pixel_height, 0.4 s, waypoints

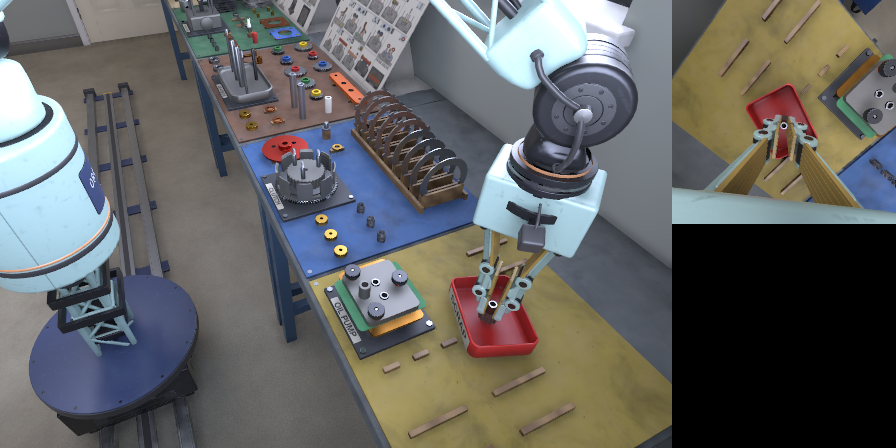R 240 531 387, 1 100 0, -86 1 52, 12. Camera 584, 0 69 72, 100 0 0

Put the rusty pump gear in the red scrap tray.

R492302047500500500514
